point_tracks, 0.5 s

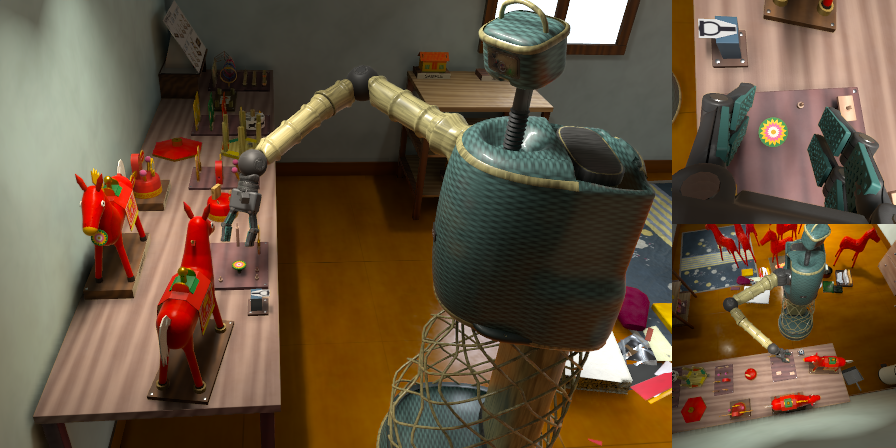R -295 45 1796, -19 98 1, -96 -19 18, 64. Base. Camera 1153, 4 -84 -54
0: (244.8, 198.9, 1.794)
1: (250.2, 240.7, 1.788)
2: (224.2, 235.2, 1.803)
base: (0.000, 0.000, 0.000)

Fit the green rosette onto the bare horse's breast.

0: (241.7, 210.5, 1.818)
1: (250.9, 251.1, 1.818)
2: (224.2, 247.8, 1.826)
